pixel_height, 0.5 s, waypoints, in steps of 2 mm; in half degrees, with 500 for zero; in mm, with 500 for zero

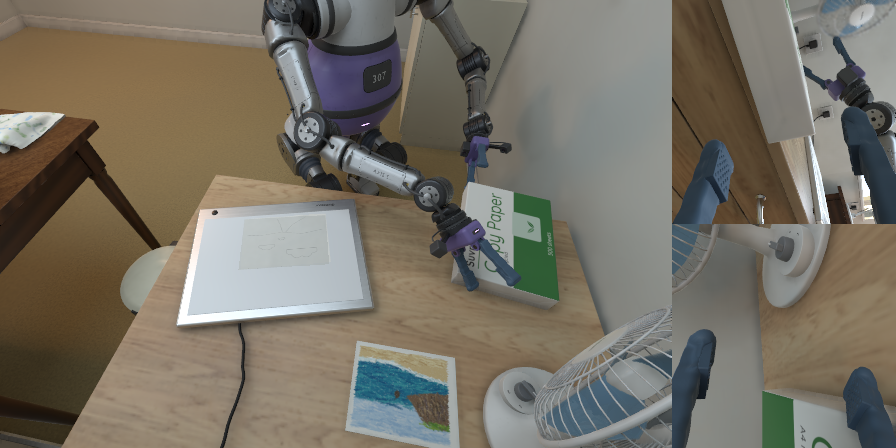R 318 579 298, 52 42 -74, -25 91 34, 100. L 414 649 675, -25 7 -97, -2 -100 -7, 86. Camera 1298, 1 80 61, 100 -1 0

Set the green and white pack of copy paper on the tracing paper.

R480250370496475493487 L475174325
